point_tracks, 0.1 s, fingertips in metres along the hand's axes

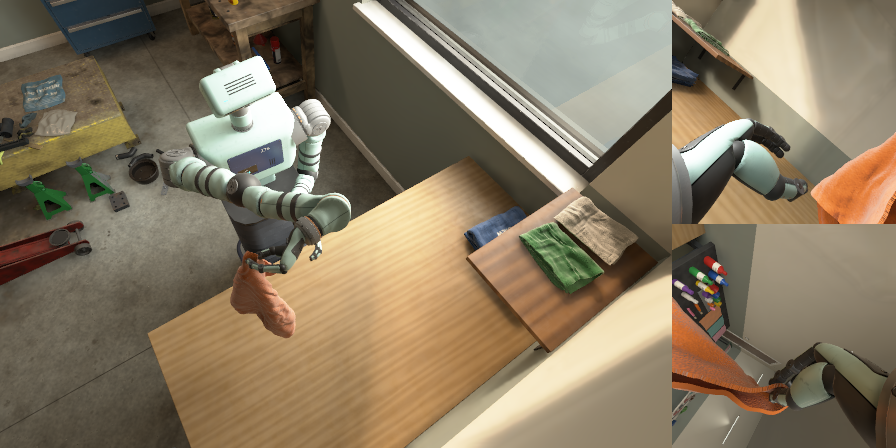R -172 80 747, -99 13 8, 5 78 -62, 0, tips 11 31 105, 21 42 105, 1 42 106. L -103 97 1155, -31 85 -43, -95 -29 13, 41, tips 12 -13 105, 18 -66 105, 4 -66 106. Base. Camera 1342, 3 -48 -88
0: (308.9, 254.3, 0.737)
1: (253.0, 257.4, 0.753)
2: (252.1, 265.5, 0.740)
3 thumb: (0.011, 0.031, 0.105)
4 index: (0.021, 0.042, 0.105)
5 middle: (0.001, 0.042, 0.106)
10: (315.6, 221.7, 1.207)
11: (294.3, 250.3, 1.159)
12: (311.9, 255.9, 1.151)
13 thumb: (0.012, -0.013, 0.105)
14 index: (0.018, -0.066, 0.105)
15 middle: (0.004, -0.066, 0.106)
base: (0.000, 0.000, 0.000)

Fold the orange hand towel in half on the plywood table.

0: (308.7, 254.3, 0.737)
1: (252.7, 257.2, 0.753)
2: (251.8, 265.5, 0.740)
3 thumb: (0.015, 0.054, 0.095)
4 index: (0.016, 0.028, 0.099)
5 middle: (0.004, 0.034, 0.101)
10: (309.8, 223.6, 1.206)
11: (288.2, 252.1, 1.157)
12: (305.7, 257.7, 1.149)
13 thumb: (0.012, -0.012, 0.104)
15 middle: (0.004, -0.066, 0.105)
